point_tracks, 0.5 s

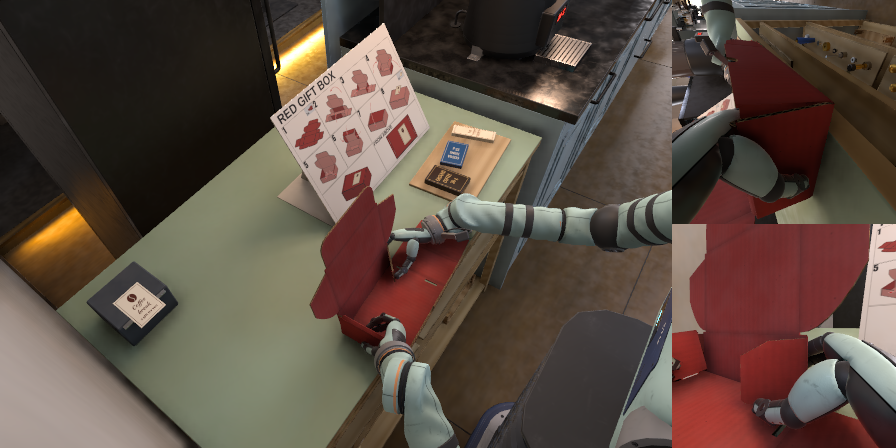R 111 95 989, -44 90 -2, -90 -44 0, 35, tips 19 18 104, 18 65 105, 4 66 105. L 64 214 883, -56 17 81, -51 69 -50, 22, tips 14 -22 105, 18 -58 105, 3 -55 106. Base. Camera 853, -7 -62 -78
0: (411.8, 217.0, 0.992)
1: (399.0, 273.6, 0.989)
2: (375.5, 262.2, 0.989)
3: (0.019, 0.018, 0.104)
4: (0.018, 0.065, 0.105)
5: (0.004, 0.066, 0.105)
10: (413.3, 337.4, 0.786)
11: (363.7, 345.1, 0.872)
12: (374.3, 326.9, 0.893)
13: (0.014, -0.022, 0.105)
14: (0.018, -0.058, 0.105)
15: (0.003, -0.055, 0.106)
base: (0.000, 0.000, 0.000)

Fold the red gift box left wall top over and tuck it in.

0: (411.5, 218.5, 0.993)
1: (400.9, 276.1, 0.991)
2: (372.8, 262.4, 0.991)
3: (0.002, 0.006, 0.103)
4: (0.018, 0.066, 0.105)
10: (407.6, 335.3, 0.786)
11: (358.9, 342.6, 0.873)
12: (369.0, 325.4, 0.893)
13: (0.013, -0.023, 0.105)
15: (0.003, -0.055, 0.105)
